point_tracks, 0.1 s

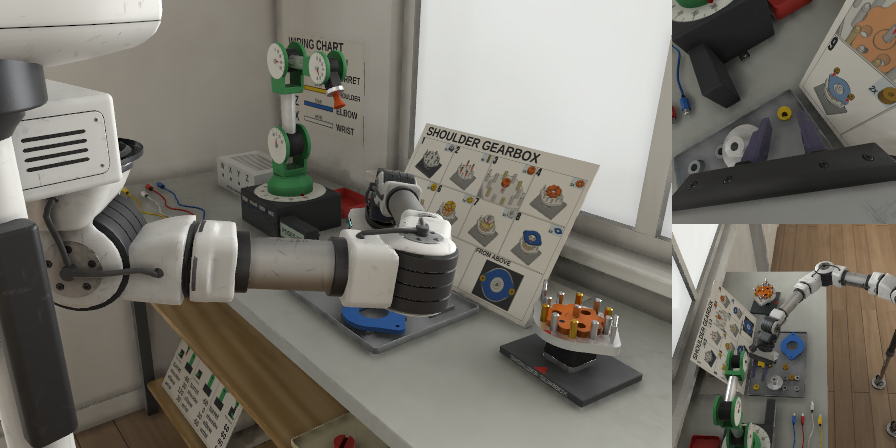R 64 38 1258, -17 43 89, 97 -10 24, 36. Base. Camera 538, 0 -93 -36
0: (380.0, 215.8, 1.152)
1: (352.8, 242.9, 1.251)
2: (379.0, 240.1, 1.265)
base: (0.000, 0.000, 0.000)

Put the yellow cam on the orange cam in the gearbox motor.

0: (374.8, 220.9, 1.178)
1: (349.3, 247.2, 1.278)
2: (375.1, 244.3, 1.291)
